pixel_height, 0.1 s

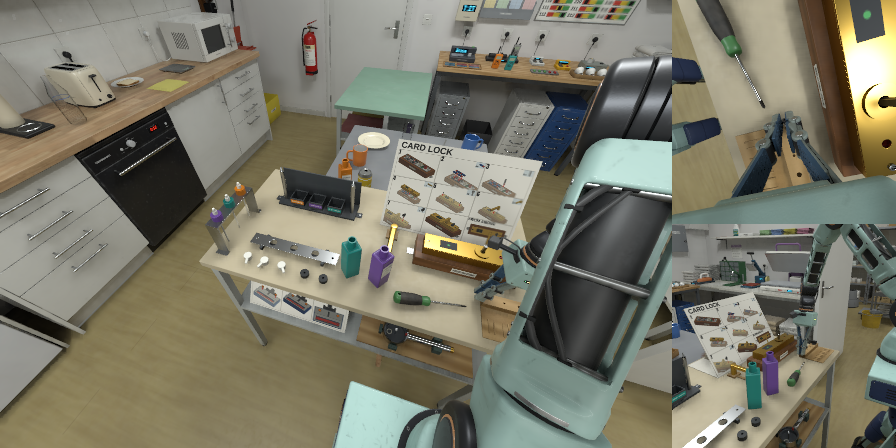R 404 638 334, -20 98 5, 31 1 95, 8. Base. Camera 681, 0 73 68, 100 0 0

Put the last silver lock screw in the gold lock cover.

R483292046497500489493 B500500500
